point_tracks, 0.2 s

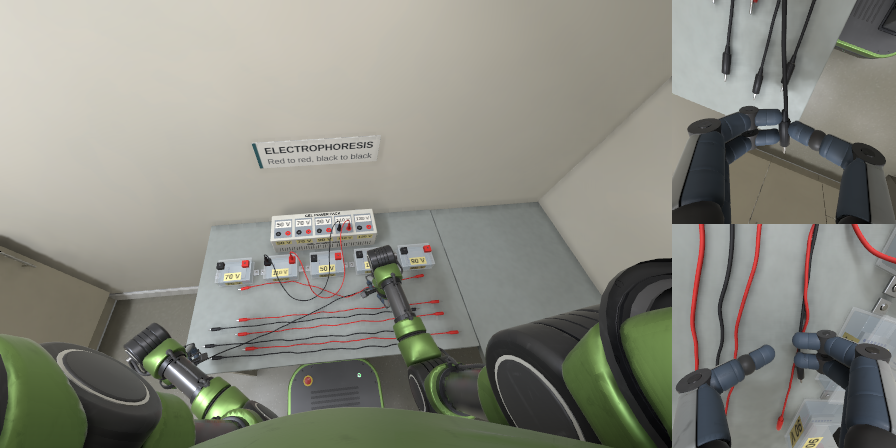R 151 255 948, -9 40 91, -46 -83 32, 17, tips 0 -18 129, 12 16 131, -12 17 130. L -440 438 786, -6 39 92, 32 88 -35, 6, tips 0 13 128, 12 -10 131, -12 -10 130. Base. Camera 1790, 0 -55 -84
0: (383.5, 285.1, 0.838)
1: (377.7, 295.3, 0.942)
2: (372.6, 286.3, 0.954)
3: (0.000, -0.018, 0.129)
4: (0.012, 0.016, 0.131)
5: (-0.012, 0.017, 0.130)
10: (173.8, 368.8, 0.676)
11: (194.7, 367.8, 0.782)
12: (193.7, 358.8, 0.791)
13: (0.000, 0.013, 0.128)
14: (0.012, -0.010, 0.131)
15: (-0.012, -0.010, 0.130)
base: (0.000, 0.000, 0.000)

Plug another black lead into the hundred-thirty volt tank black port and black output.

0: (383.4, 285.1, 0.838)
1: (377.6, 295.4, 0.942)
2: (372.5, 286.4, 0.954)
4: (0.012, 0.017, 0.130)
10: (163.1, 383.4, 0.657)
11: (185.8, 381.3, 0.761)
12: (185.0, 374.1, 0.769)
13: (0.000, 0.009, 0.127)
14: (0.012, -0.008, 0.129)
15: (-0.012, -0.007, 0.129)
